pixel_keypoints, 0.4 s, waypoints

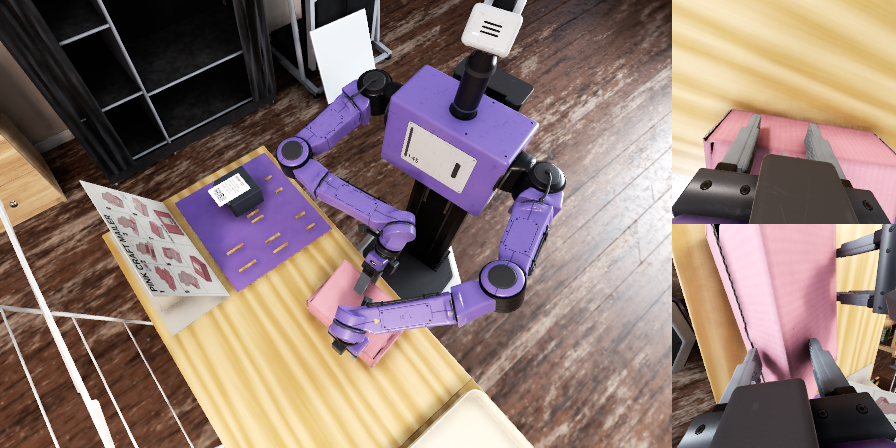R 84 164 1152, -35 75 56, -57 30 -76, 60. L 29 325 1118, -2 49 87, -74 -59 32, 56. Base. Camera 2000, 2 -50 -87

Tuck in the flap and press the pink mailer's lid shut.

R547542500536579498523595509 L512662500 B500500500
